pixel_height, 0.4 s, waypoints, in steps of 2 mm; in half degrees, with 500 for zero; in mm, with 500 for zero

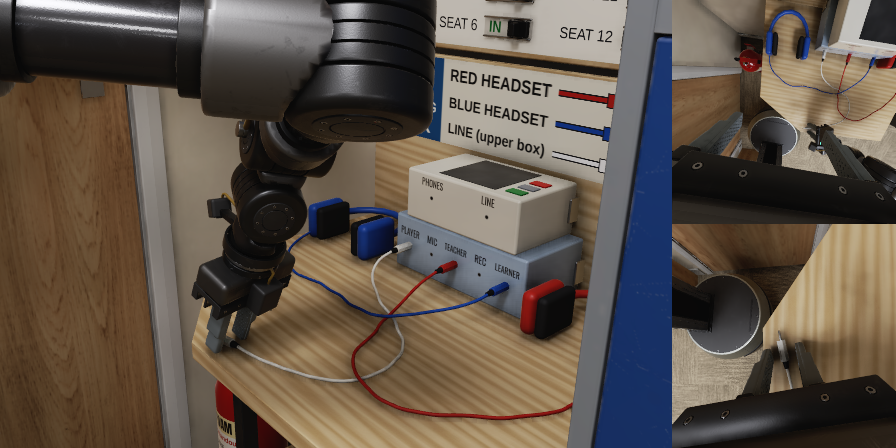R -133 430 754, -29 92 25, 65 0 76, 32. L -90 82 978, 0 100 0, 55 0 -84, 110. Camera 1166, 0 36 93, 100 0 0

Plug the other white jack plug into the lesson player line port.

R228333368500500500468 L268021542
